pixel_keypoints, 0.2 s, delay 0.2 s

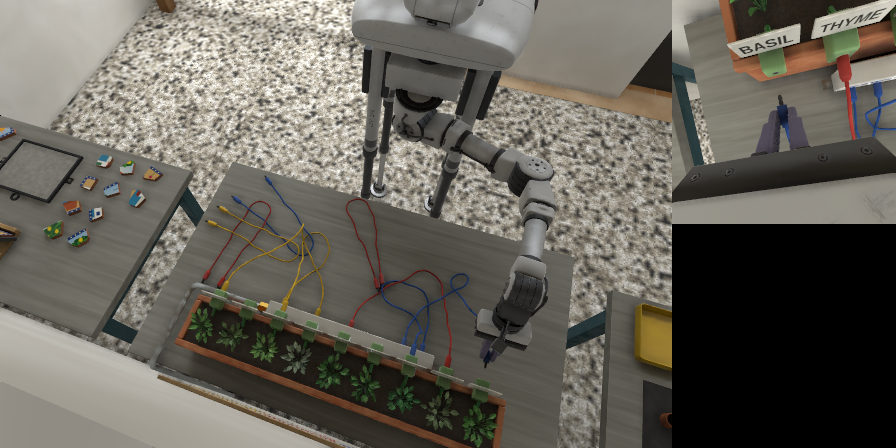R 364 311 990, -10 77 63, -95 -27 18, 13. Base. Camera 1169, -3 -46 -89

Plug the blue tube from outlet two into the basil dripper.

R667649500654696501645693498 B500500500
